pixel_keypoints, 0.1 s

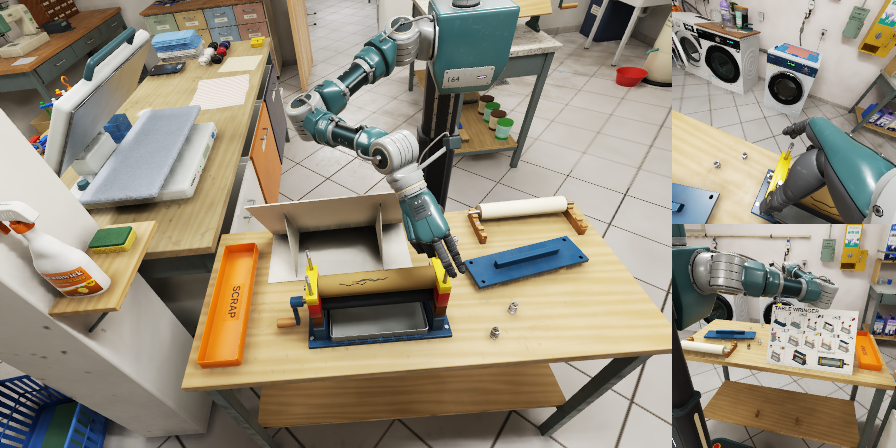R 226 48 696, 50 60 63, 6 70 -71, 96, tips 15 -12 123, 24 103 125, 6 107 125, -10 41 66, -21 39 59. Base. Camera 1630, -10 -70 -71

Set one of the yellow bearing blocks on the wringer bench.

R585485507598507505613573506t500500500i500503499m500500500r500500500l501500499 B500500500
